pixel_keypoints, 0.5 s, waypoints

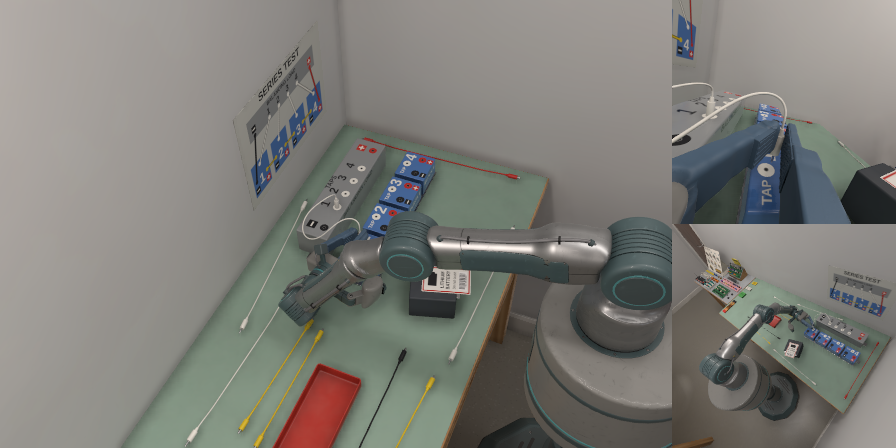R 62 28 1757, 59 -64 50, 81 41 -43, 7. Camera 1447, -7 -66 -75

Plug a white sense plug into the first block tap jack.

R495568504519517503525522505
